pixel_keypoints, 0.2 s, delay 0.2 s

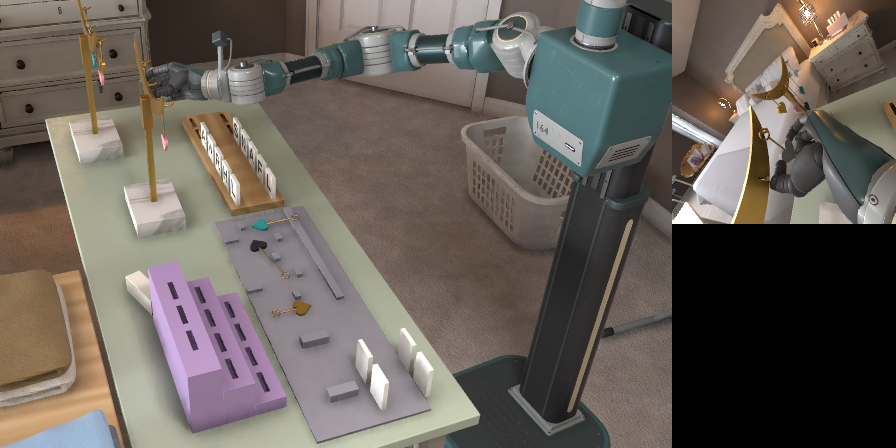R -400 -279 1642, -91 35 -23, -39 -51 77, 19, tips 17 24 106, 17 71 108, 7 45 63, -10 43 56, -22 42 51. Base. Camera 1786, 5 -81 -59

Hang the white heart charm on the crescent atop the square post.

R360269500307301498303288501t500496500i500503499m500500500r500499500l500500500 B500500500
